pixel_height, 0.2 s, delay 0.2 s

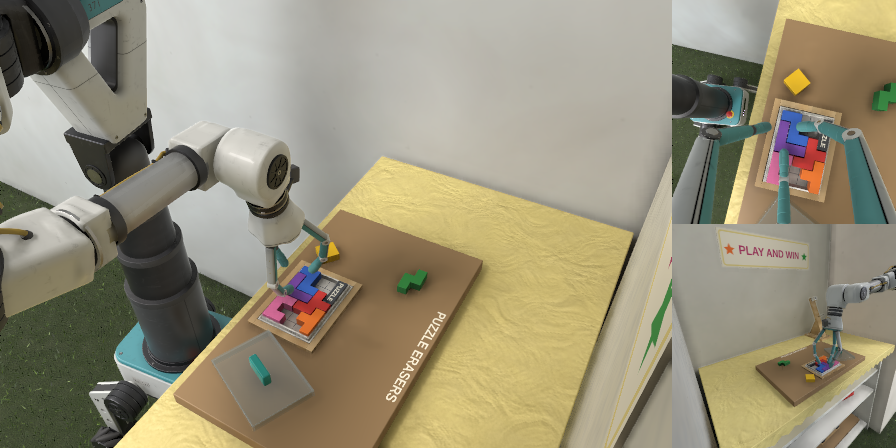R -100 732 709, 8 96 25, 67 13 -73, 44, tips 0 -29 200, 25 14 200, -25 14 200. Camera 800, -3 66 75, 100 4 0

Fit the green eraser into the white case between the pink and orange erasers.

R329268070491480502514t500493500i506503500m494503500
